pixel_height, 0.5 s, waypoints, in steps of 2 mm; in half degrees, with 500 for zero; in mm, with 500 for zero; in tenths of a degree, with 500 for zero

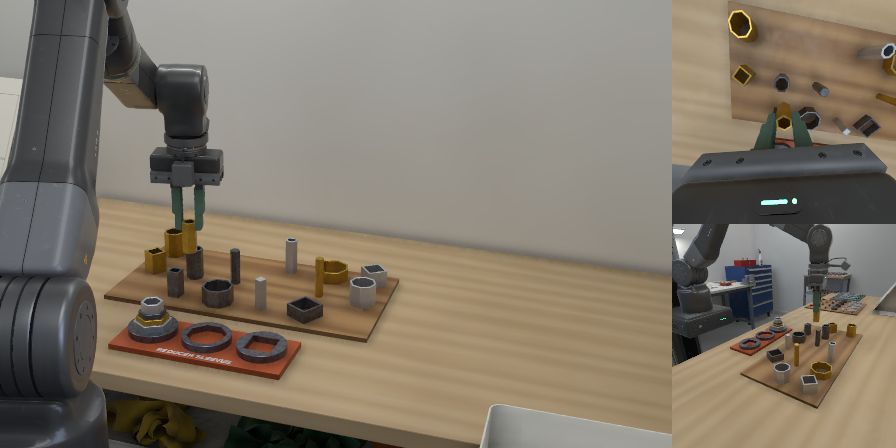R -226 549 1373, 0 100 1, 100 0 -4, 21. Base. Camera 1476, 1 37 93, 100 -3 0

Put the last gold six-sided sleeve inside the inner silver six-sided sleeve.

R150266459499529500490 B500500500
